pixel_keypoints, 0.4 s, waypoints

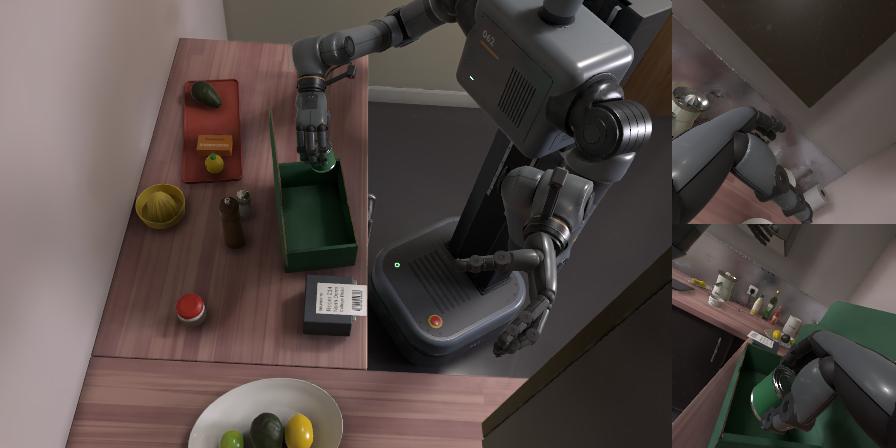R -33 -156 1268, 8 84 54, -12 55 -83, 52, tips 17 2 123, 26 69 124, 6 71 124, -14 65 121. L 198 104 760, -93 34 -12, -36 -81 47, 96, tips 17 13 122, 29 -106 123, 6 -107 125, -18 -107 121. Base. Camera 1135, 5 -54 -84

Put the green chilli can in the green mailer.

R499377464495437468498460479t501510500i500495499m500498499r500500500 L724568500 B500500500
